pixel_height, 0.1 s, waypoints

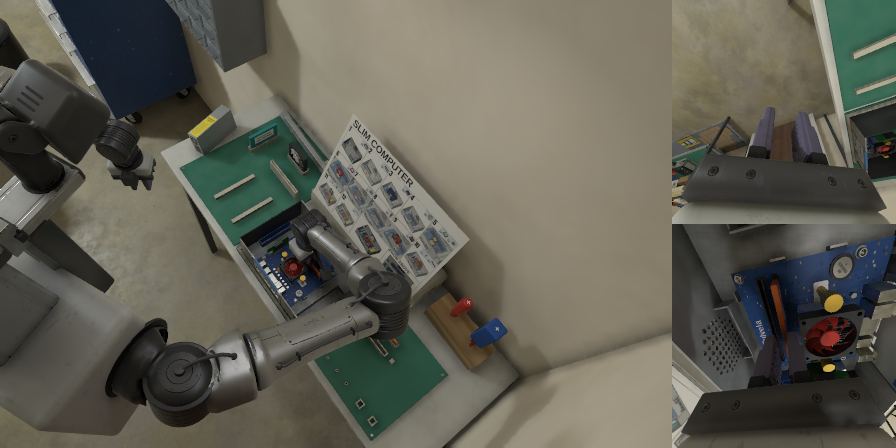R 15 1185 483, 0 100 0, -80 0 -60, 13. L -420 1052 617, 1 100 0, 100 -1 3, 24. Base. Camera 1254, 7 90 44, 100 -8 0

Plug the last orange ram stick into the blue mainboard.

R326265110500500500537 L141181202500500500501 B500500500
